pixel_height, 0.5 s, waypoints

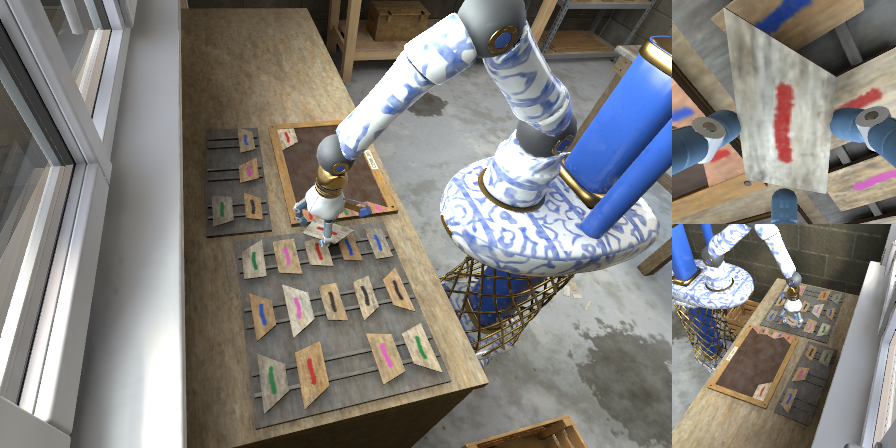R 31 729 616, -6 99 12, -73 3 -68, 62, tips 0 -38 147, 34 20 147, -34 20 146. Base. Camera 781, 7 76 65, 100 -10 0

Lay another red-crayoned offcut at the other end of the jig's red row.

R310193052500580514485t500502500i497496499m500499501 B500500500
